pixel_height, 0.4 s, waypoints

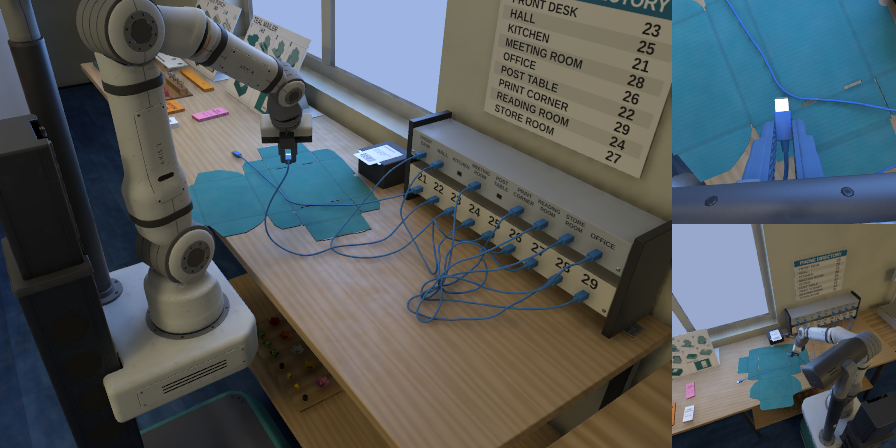R -110 580 1181, -3 91 41, 100 0 7, 14. Base. Camera 745, 0 55 84, 100 0 0

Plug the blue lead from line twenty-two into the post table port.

R322166185499551500486 B500500500
